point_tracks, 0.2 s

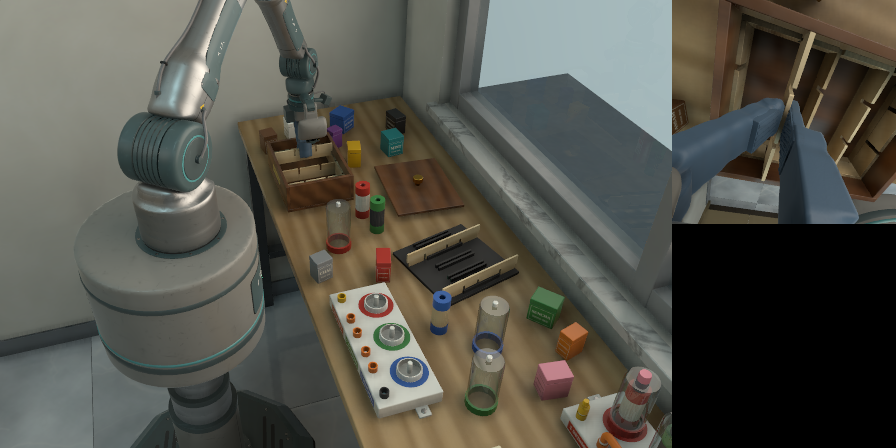R -81 -190 1746, 4 80 60, 29 57 -77, 3. Base. Camera 1000, -1 -79 -62
0: (301.1, 109.5, 1.674)
1: (303.1, 148.7, 1.755)
2: (305.3, 152.8, 1.737)
base: (0.000, 0.000, 0.000)

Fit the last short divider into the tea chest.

0: (301.2, 112.1, 1.679)
1: (303.3, 151.2, 1.759)
2: (305.3, 154.8, 1.744)
